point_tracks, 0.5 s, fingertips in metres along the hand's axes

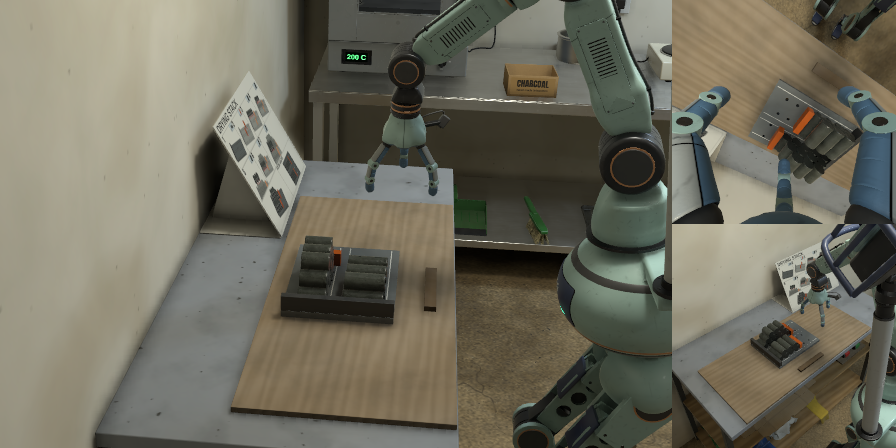R 137 -94 1946, -1 85 53, -10 53 -84, 130, tips 0 -73 147, 63 37 147, -63 37 147. Base. Camera 993, 2 -90 -44
0: (403.8, 125.4, 1.882)
1: (402.6, 160.7, 2.009)
2: (399.5, 195.9, 1.883)
3 thumb: (0.000, -0.073, 0.147)
4 index: (0.063, 0.037, 0.147)
5 middle: (-0.063, 0.037, 0.147)
base: (0.000, 0.000, 0.000)

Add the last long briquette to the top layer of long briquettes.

done
